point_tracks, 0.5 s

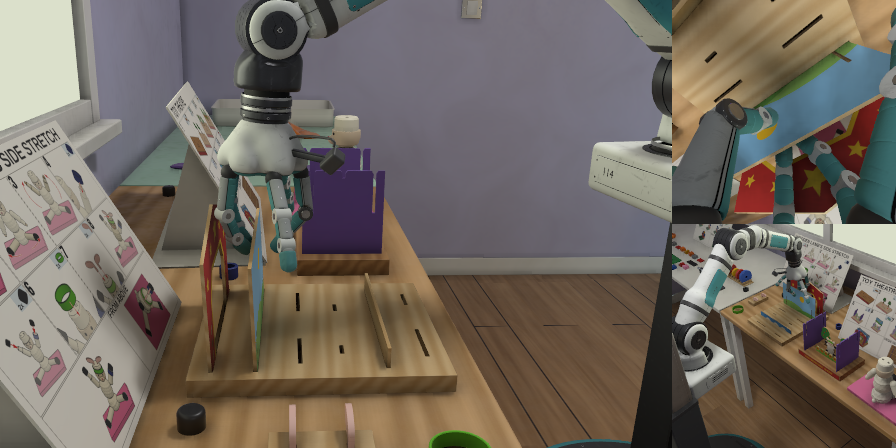R -96 20 818, -9 95 29, -99 -7 -10, 24, tips 0 -23 146, 112 -36 129, 11 15 147, -11 15 147, -112 -36 129. Base. Camera 399, 2 -95 -30
0: (262.9, 143.1, 0.783)
1: (275.0, 240.3, 0.820)
2: (239.3, 238.0, 0.816)
3: (0.000, -0.023, 0.146)
4: (0.112, -0.036, 0.129)
5: (0.011, 0.015, 0.147)
6: (-0.011, 0.015, 0.147)
7: (-0.112, -0.036, 0.129)
base: (0.000, 0.000, 0.000)

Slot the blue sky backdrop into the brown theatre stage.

0: (262.2, 143.6, 0.783)
1: (264.7, 240.1, 0.819)
2: (248.4, 239.1, 0.817)
3: (0.000, -0.001, 0.142)
5: (0.001, 0.001, 0.140)
6: (-0.001, 0.001, 0.140)
